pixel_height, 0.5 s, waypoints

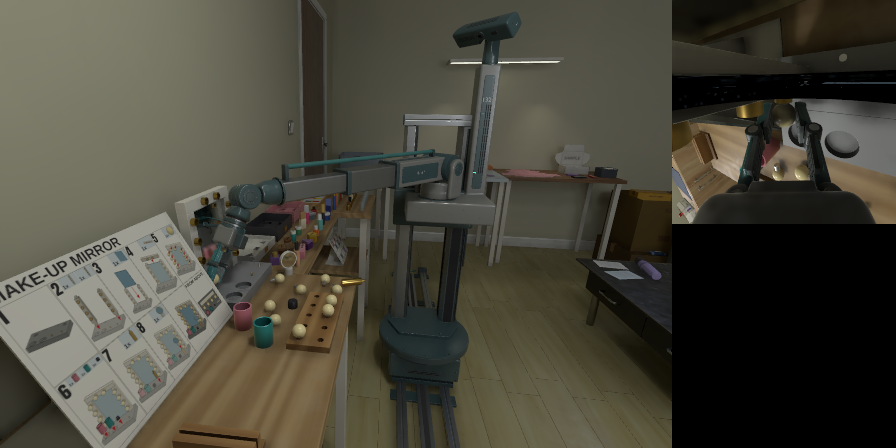R -318 410 853, -31 85 -43, 17 49 85, 27. Base. Camera 492, 0 29 96, 100 -1 0

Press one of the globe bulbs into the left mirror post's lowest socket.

R215277078501502509474 B500500498
